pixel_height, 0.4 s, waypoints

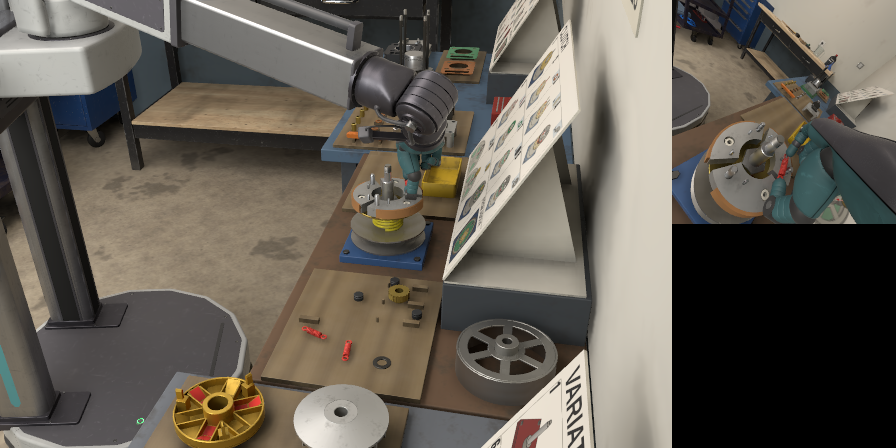R 101 549 1067, 1 100 5, 2 -5 100, 14, tips 17 23 104, 17 72 105, 7 33 70, -8 29 64, -17 31 57. Base. Camera 660, -2 50 87, 100 4 0

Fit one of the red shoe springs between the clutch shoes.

R408190105500500500486t500506498i501494498m500500500r500500498l501500502
